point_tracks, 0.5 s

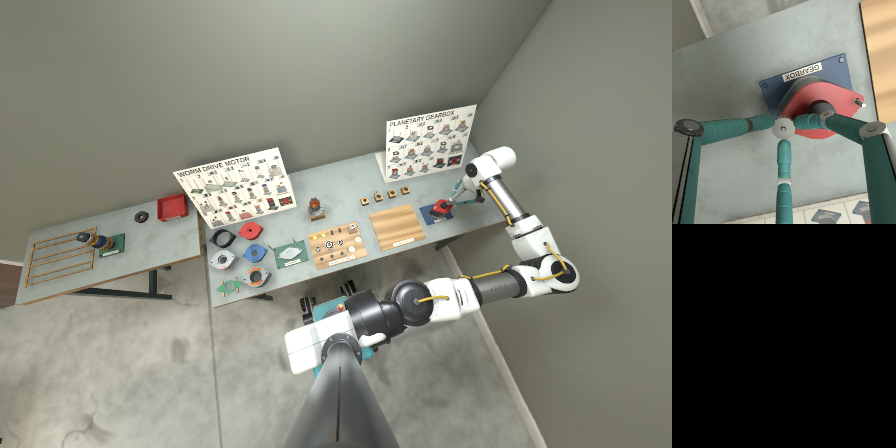R 529 -101 1004, 0 36 93, -85 -49 19, 24, tips 0 -18 199, 15 10 198, -16 10 199. Base. Camera 1009, -1 -36 -93
0: (467.8, 186.7, 0.893)
1: (457.7, 202.7, 1.000)
2: (448.4, 198.2, 1.009)
3: (0.000, -0.018, 0.199)
4: (0.015, 0.010, 0.198)
5: (-0.016, 0.010, 0.199)
base: (0.000, 0.000, 0.000)

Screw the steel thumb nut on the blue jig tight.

0: (467.4, 187.1, 0.894)
1: (455.8, 197.9, 1.011)
2: (449.9, 203.6, 1.001)
3: (0.000, -0.017, 0.198)
4: (0.015, 0.010, 0.199)
5: (-0.014, 0.009, 0.199)
